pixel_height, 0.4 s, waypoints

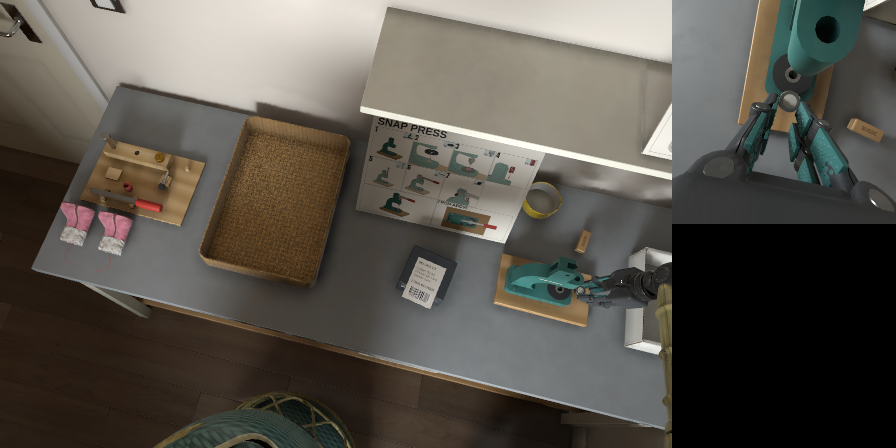R 653 1283 304, -31 94 12, 33 -1 94, 24. Base. Camera 1370, 1 94 35, 100 -1 0

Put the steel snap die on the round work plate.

R582290085500500500477 B500500499
